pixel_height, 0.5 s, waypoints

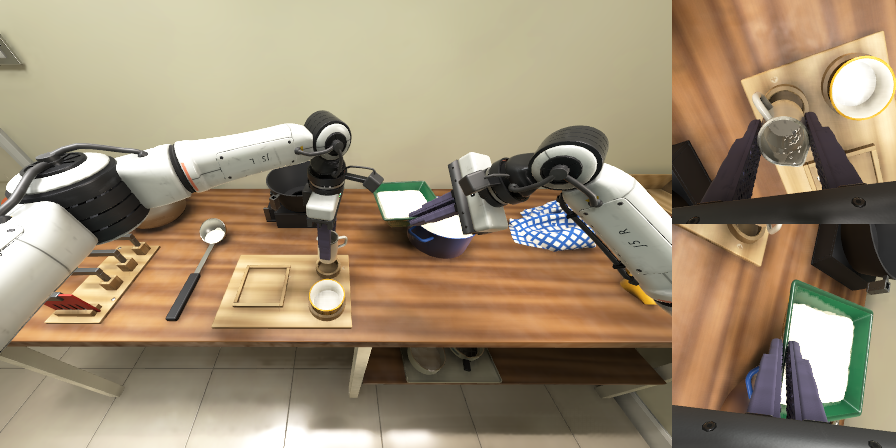R 181 326 380, -39 79 48, -7 -55 83, 6. L -19 391 356, -2 100 2, -18 2 -98, 45. Base. Head 0 42. Camera 489, 0 67 74, 100 0 0

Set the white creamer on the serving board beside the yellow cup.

R416217165501500501495 L326246094499500503490 B500500500
